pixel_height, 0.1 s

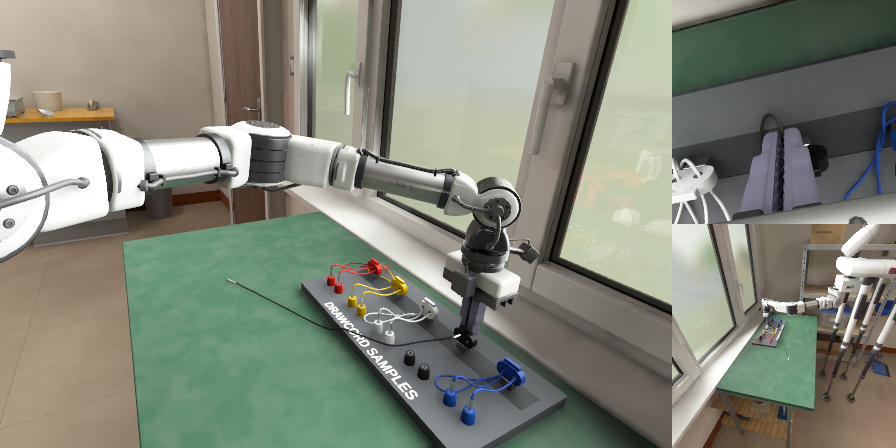R 239 397 542, 0 100 0, 48 0 -88, 4. Base. Camera 452, 1 37 93, 100 -3 0

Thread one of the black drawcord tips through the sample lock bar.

R468326055500500500496 B500500500
